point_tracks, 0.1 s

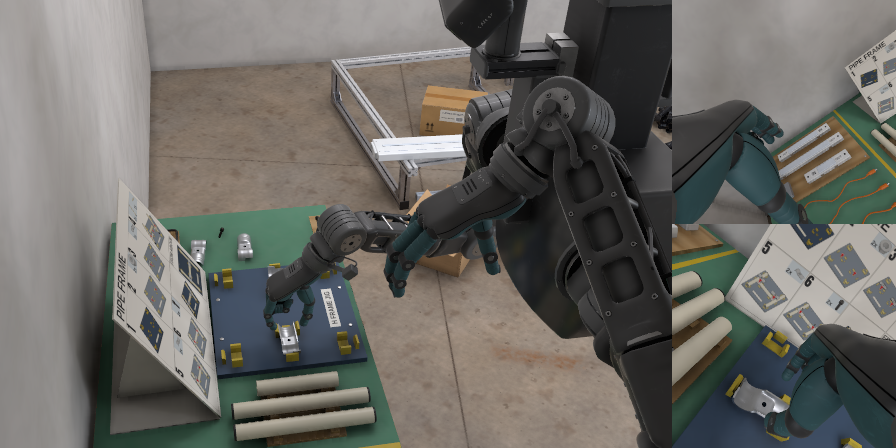R -92 190 1500, -2 82 57, -98 11 -19, 27, tips 15 18 124, 15 76 125, 6 44 74, -10 40 66. L 124 52 888, -3 82 58, 99 -7 15, 96, tips 15 12 123, 21 -106 124, 4 -106 125, -13 -107 122. Base. Camera 1848, 2 -82 -58
0: (286.5, 272.7, 1.431)
1: (299.3, 319.7, 1.504)
2: (275.4, 322.9, 1.495)
3: (0.015, 0.018, 0.124)
4: (0.015, 0.076, 0.125)
5: (0.006, 0.044, 0.074)
6: (-0.010, 0.040, 0.066)
10: (455.2, 180.1, 0.819)
11: (491.3, 264.6, 0.897)
12: (393.7, 273.0, 0.880)
13: (0.015, 0.012, 0.123)
14: (0.021, -0.106, 0.124)
15: (0.004, -0.106, 0.125)
16: (-0.013, -0.107, 0.122)
base: (0.000, 0.000, 0.000)

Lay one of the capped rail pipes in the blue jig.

0: (286.4, 270.4, 1.428)
1: (299.4, 317.7, 1.501)
2: (275.4, 320.9, 1.492)
6: (-0.010, 0.041, 0.066)
10: (455.4, 180.1, 0.819)
11: (491.5, 264.6, 0.897)
12: (393.9, 273.1, 0.879)
